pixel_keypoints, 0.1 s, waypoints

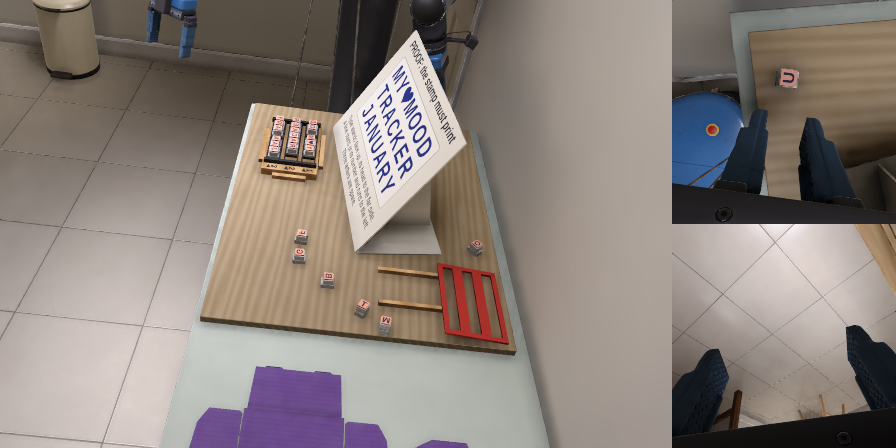R -397 -425 1463, -26 84 47, 83 45 -34, 94. L 247 -297 1482, 20 81 56, -31 59 -74, 28. Base. Camera 839, 12 -73 -67

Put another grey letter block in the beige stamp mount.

R340156499316219499351244499 L609259500613337501616323501 B500500500
